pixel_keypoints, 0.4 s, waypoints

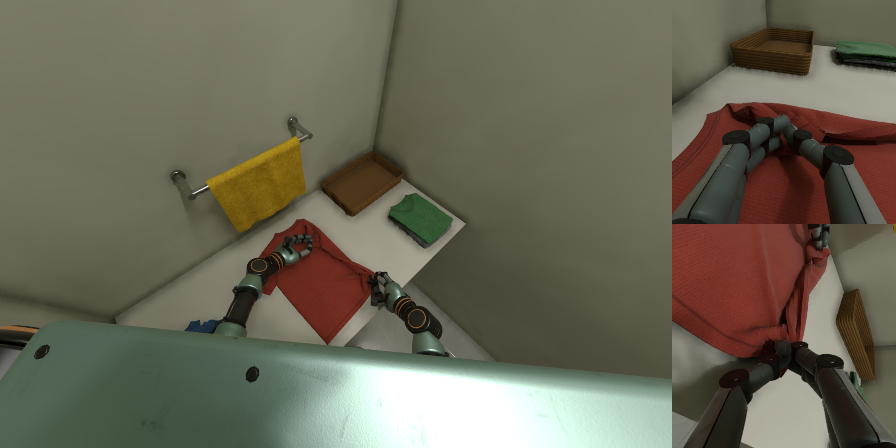R 129 192 767, -38 -25 89, 7 -97 -24, 0, tips 0 -1 145, 12 -1 146, -12 9 148. L -107 63 858, 56 -37 74, 78 52 -34, 0, tips 0 7 147, 12 -2 147, -12 -6 147. Base. Head 5 57. Camera 790, 0 -54 -84

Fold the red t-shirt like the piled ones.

R558617502536586499536579494t500513493i500491495m500484493 L448547499472526499468522499t500483492i500513494m500513494 B500500500
